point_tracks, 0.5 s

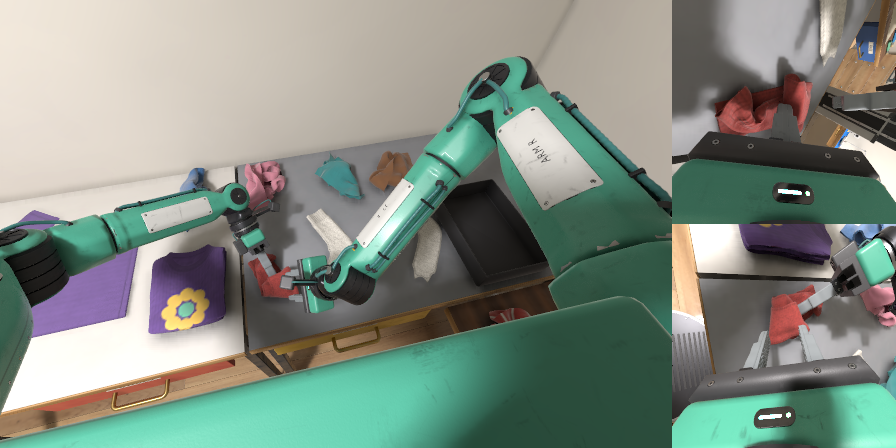R -101 145 680, -60 20 77, -17 -98 13, 43. L -169 124 750, 41 88 26, 42 7 -91, 0. Base. Head -12 54. Camera 1512, 0 -59 -81
0: (321.0, 282.1, 0.587)
1: (294.2, 298.0, 0.676)
2: (290.1, 271.1, 0.684)
10: (247.2, 230.4, 0.720)
11: (270.6, 271.4, 0.741)
12: (268.9, 269.8, 0.759)
base: (0.000, 0.000, 0.000)
head: (-0.211, 0.942)

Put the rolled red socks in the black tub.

0: (304.7, 298.9, 0.571)
1: (290.5, 304.1, 0.679)
2: (283.7, 277.0, 0.677)
10: (247.2, 230.3, 0.721)
11: (270.5, 271.3, 0.742)
12: (268.9, 269.6, 0.760)
